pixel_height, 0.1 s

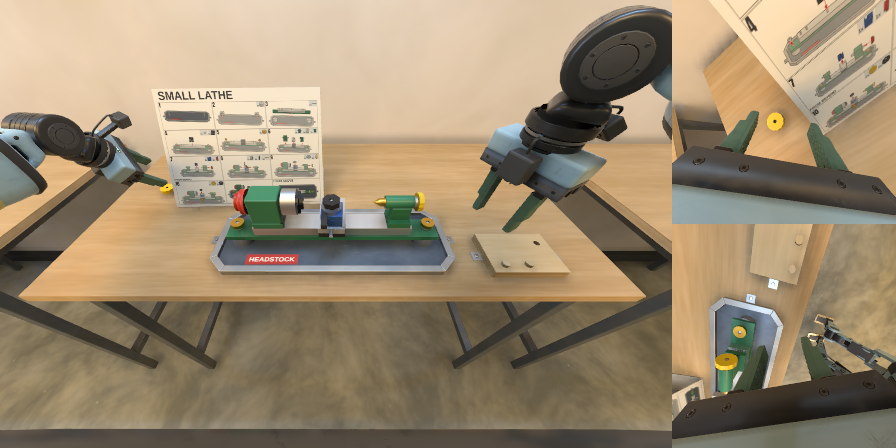R 260 254 268, -2 100 1, 45 1 -89, 47. L -486 338 516, 8 77 63, 63 45 -63, 69. Base. Head 0 46. Camera 442, 0 72 69, 100 0 0

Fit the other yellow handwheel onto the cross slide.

R495211188 L153169096502474477500 B500500500
